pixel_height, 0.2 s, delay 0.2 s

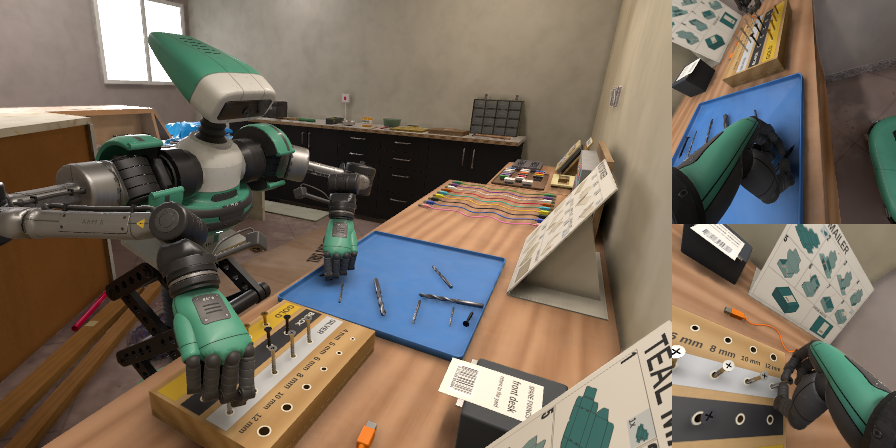R -118 365 399, -2 99 -12, 64 -8 -76, 0, tips 18 36 106, 20 53 108, 7 45 65, -10 42 58, -22 41 53. L -1 425 871, -7 99 14, 0 -15 99, 0, tips 18 -37 106, 19 -56 107, 6 -43 74, -10 -40 66, -21 -39 59. Base. Camera 426, 1 32 95, 100 -4 0

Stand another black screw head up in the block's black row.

R227403058500500500500t501503499i500497498m500500500r500500500l500500500 L328277000501500500500t500498498i499501500m500500498r500499497l500500498 B500500500
